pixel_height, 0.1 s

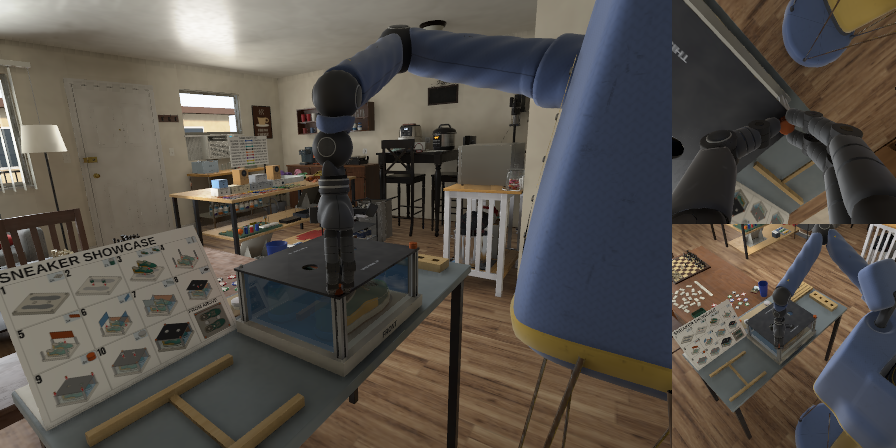R -9 278 681, -1 100 -8, 14 -8 -99, 6, tips 0 -15 176, 15 11 177, -15 14 177. Base. Camera 476, -1 23 97, 100 4 0

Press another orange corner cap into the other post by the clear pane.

R337287184500500500494t500525487i500482492m500479491 B500500500
